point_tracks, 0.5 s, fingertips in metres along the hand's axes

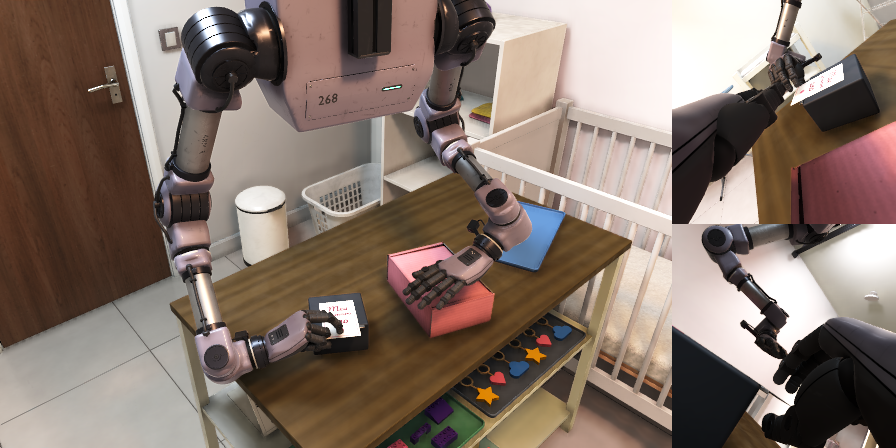R -11 229 1127, 84 28 47, 45 -83 -32, 30, tips 15 24 124, 22 69 125, 5 69 126, -11 40 66, -27 38 59. L 225 166 1180, -26 89 37, 82 0 57, 29, tips 55 -104 74, 30 -143 97, 5 -153 102, -20 -145 98, -44 -122 85. Base. Camera 1656, -3 -85 -52
0: (277.7, 323.3, 1.071)
1: (324.2, 343.7, 1.135)
2: (335.1, 325.0, 1.119)
3 thumb: (0.015, 0.024, 0.124)
4 index: (0.022, 0.069, 0.125)
5 middle: (0.005, 0.069, 0.126)
6 ring: (-0.011, 0.040, 0.066)
7 little: (-0.027, 0.038, 0.059)
10: (458.8, 251.5, 1.135)
11: (447.8, 299.2, 1.194)
12: (431.5, 301.2, 1.166)
13 thumb: (0.055, -0.104, 0.074)
14 index: (0.030, -0.143, 0.097)
15 middle: (0.005, -0.153, 0.102)
16 ring: (-0.020, -0.145, 0.098)
17 little: (-0.044, -0.122, 0.085)
base: (0.000, 0.000, 0.000)

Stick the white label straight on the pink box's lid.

0: (278.6, 322.7, 1.071)
1: (325.0, 343.2, 1.135)
2: (336.0, 324.6, 1.119)
5 middle: (0.005, 0.068, 0.125)
10: (458.7, 251.6, 1.135)
11: (447.8, 299.3, 1.194)
12: (431.3, 301.3, 1.166)
16 ring: (-0.020, -0.144, 0.098)
17 little: (-0.045, -0.122, 0.085)
